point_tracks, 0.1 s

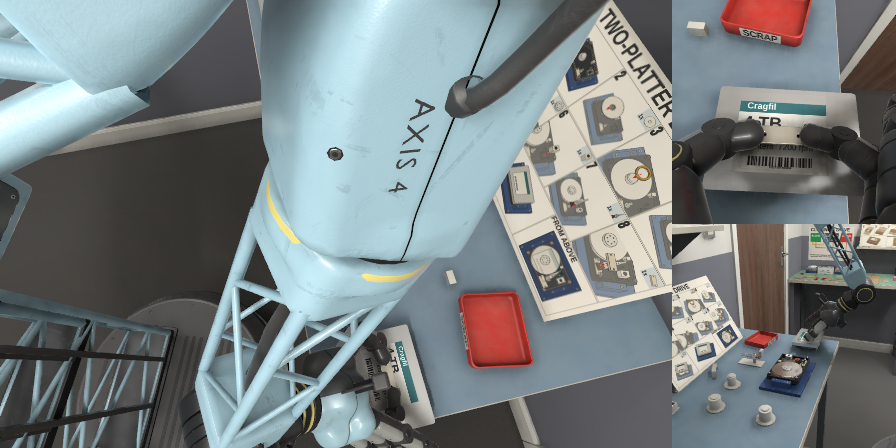R 84 232 564, 69 11 72, 23 90 -36, 31, tips 0 -30 159, 30 104 173, 0 25 161, -30 95 176. Camera 658, -1 -37 -93
0: (336.4, 392.6, 0.478)
1: (385.6, 357.9, 0.573)
2: (395.2, 393.3, 0.555)
3: (0.000, -0.030, 0.159)
4: (0.030, 0.104, 0.173)
5: (0.000, 0.025, 0.161)
6: (-0.030, 0.095, 0.176)

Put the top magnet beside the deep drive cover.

0: (336.4, 392.4, 0.478)
1: (385.5, 357.1, 0.574)
2: (395.5, 393.6, 0.554)
3: (0.000, -0.031, 0.159)
4: (0.030, 0.106, 0.173)
5: (0.000, 0.026, 0.161)
